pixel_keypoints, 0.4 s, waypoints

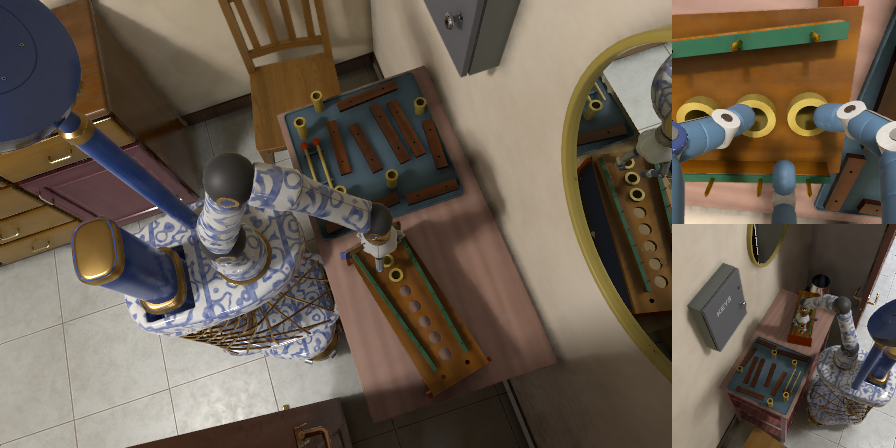R 118 67 1272, 14 29 95, 4 -96 29, 47, tips 0 -31 146, 28 16 146, -27 16 146. Base. Camera 1400, -11 -31 -94

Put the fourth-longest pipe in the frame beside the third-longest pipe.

R512444541517488536516450538t500499500i501501500m499501500 B500500500
